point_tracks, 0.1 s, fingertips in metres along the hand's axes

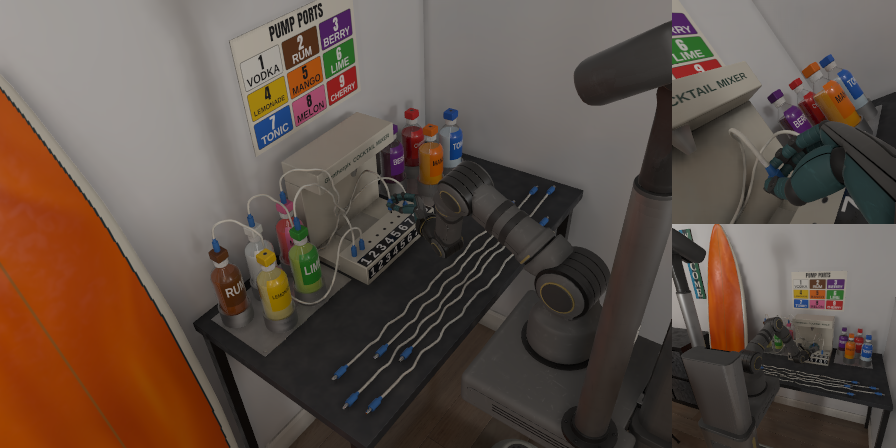R 152 -59 1572, -88 -13 46, 42 -67 61, 8, tips 13 29 105, 20 49 105, 5 50 106. Base. Camera 1072, -11 -78 -62
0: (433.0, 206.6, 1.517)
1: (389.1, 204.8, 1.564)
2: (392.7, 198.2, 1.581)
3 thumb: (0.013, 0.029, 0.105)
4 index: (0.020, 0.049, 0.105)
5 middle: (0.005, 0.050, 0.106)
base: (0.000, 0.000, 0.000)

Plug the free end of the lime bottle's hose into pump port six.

0: (433.0, 208.9, 1.523)
1: (389.7, 206.2, 1.572)
2: (392.4, 201.4, 1.584)
3 thumb: (0.015, 0.050, 0.096)
4 index: (0.018, 0.039, 0.102)
5 middle: (0.004, 0.040, 0.101)
